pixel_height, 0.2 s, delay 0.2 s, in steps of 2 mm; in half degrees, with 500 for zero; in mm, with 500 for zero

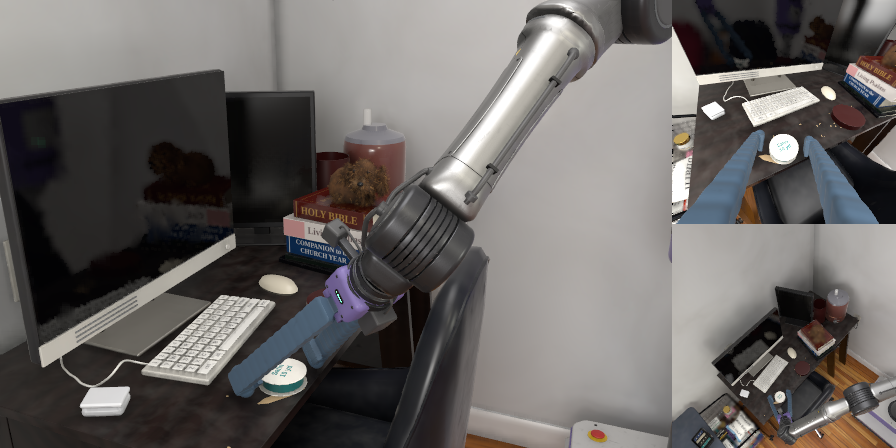R -90 508 834, -42 71 57, 80 0 60, 104. Camera 1270, 0 32 95, 100 1 0

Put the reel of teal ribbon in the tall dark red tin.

R280366379500499500465
